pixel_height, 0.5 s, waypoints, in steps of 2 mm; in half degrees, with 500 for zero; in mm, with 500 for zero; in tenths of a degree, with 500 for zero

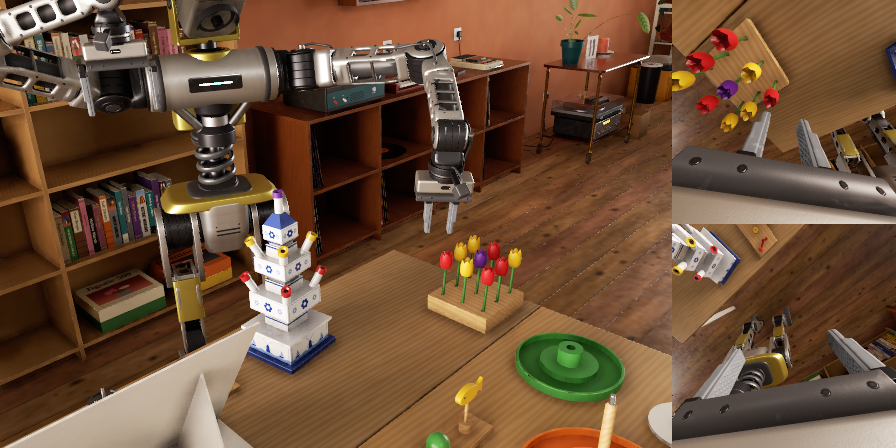R -420 269 1215, 0 100 0, -94 0 -33, 110. L 199 541 1209, -5 99 16, -100 -5 1, 36. Base. Camera 1505, -1 40 92, 100 3 0

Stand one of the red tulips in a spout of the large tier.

R124105618 L448240463497499501500
